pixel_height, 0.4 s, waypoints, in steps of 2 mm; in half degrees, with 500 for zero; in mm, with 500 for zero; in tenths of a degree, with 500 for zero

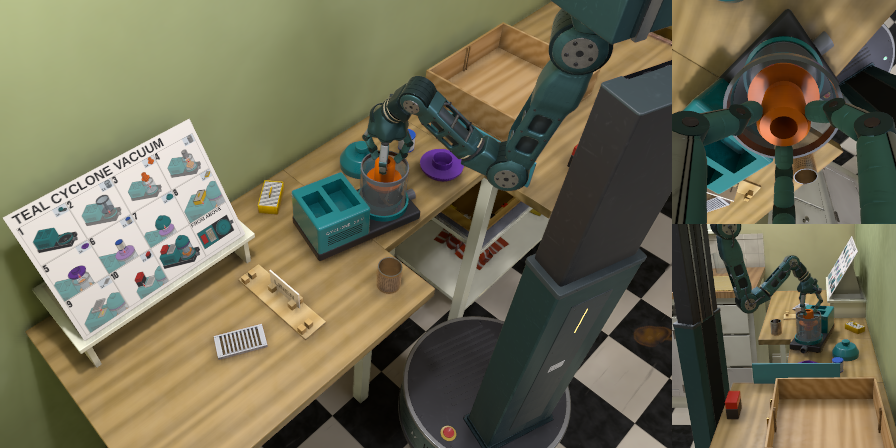R 121 1056 1130, 0 100 -1, 75 -1 -66, 44, tips 0 -31 152, 26 15 152, -26 15 152. Base. Camera 2096, 0 75 66, 100 0 0

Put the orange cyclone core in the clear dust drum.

R384167507500500500485t500510497i487493495m513493495 B500500500
